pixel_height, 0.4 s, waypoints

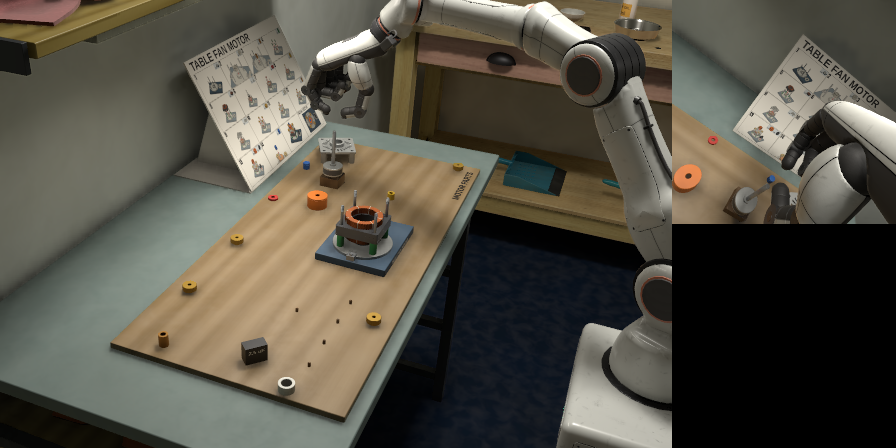R 24 600 1480, -5 100 1, -94 -5 35, 10, tips 25 43 155, 25 86 157, 9 62 105, -14 57 94, -31 56 84. Base. Camera 766, 2 50 86, 100 -4 0

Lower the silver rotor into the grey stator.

R333116165501500500495t500505500i500500500m500500500r501500500l500499500 B500500500
